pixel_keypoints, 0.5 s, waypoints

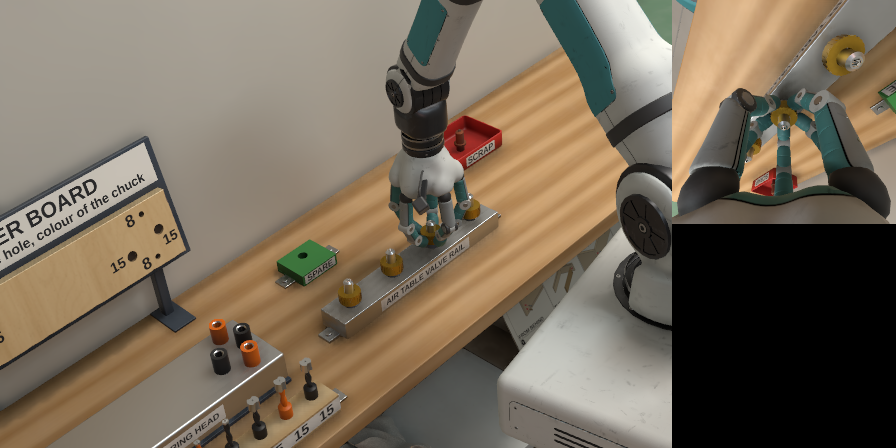R 141 10 1664, 12 79 60, -48 -48 74, 25, tips 0 -21 146, 20 -7 147, 12 17 146, -12 16 147, -20 -7 147. Camera 1065, -12 -80 -59

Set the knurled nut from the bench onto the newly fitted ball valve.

R587410501589518505597501497t500514493i480508488m491484490r511481488l520505489
